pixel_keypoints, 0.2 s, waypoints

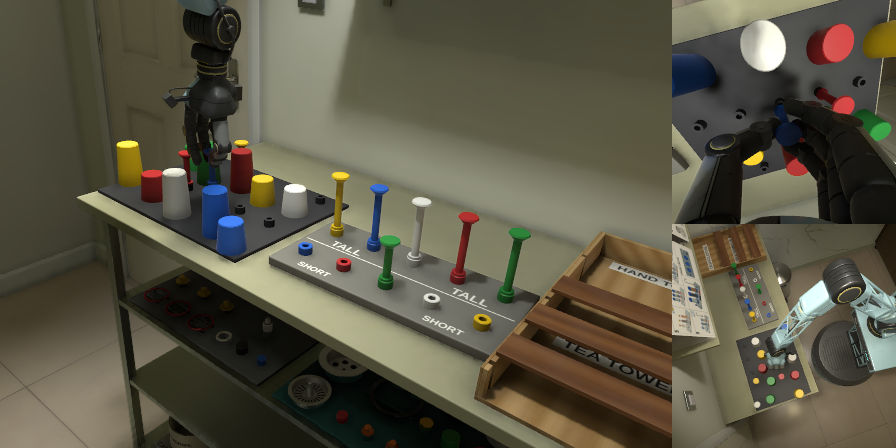R -268 -148 1220, -12 84 53, -56 -50 66, 9, tips 0 -14 174, 30 8 175, 0 18 178, -30 10 175. Camera 540, 6 -90 -44

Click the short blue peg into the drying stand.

R384303471386387475382382470t500509496i500500500m500487496r500500500
